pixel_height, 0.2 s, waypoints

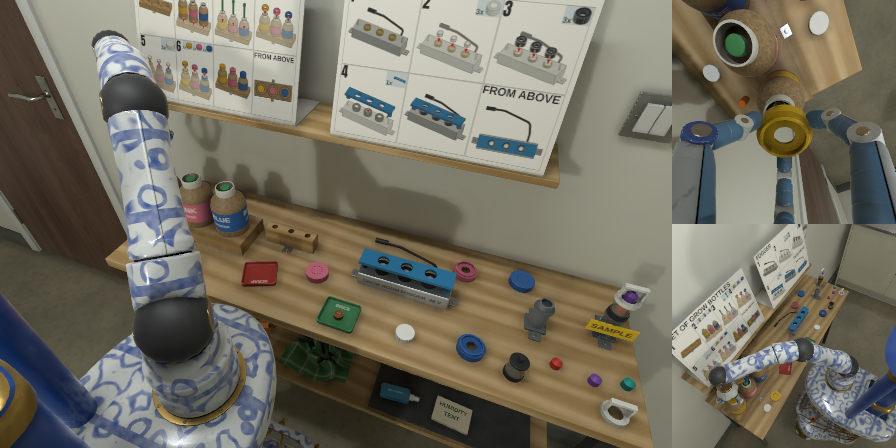R -469 522 864, 0 100 1, -99 0 -15, 50, tips 0 -33 146, 30 17 146, -27 16 146. Base. Camera 747, 0 66 75, 100 0 0

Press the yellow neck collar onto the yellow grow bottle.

R153159201500500500485t500531486i463477477m534480480 B500500500
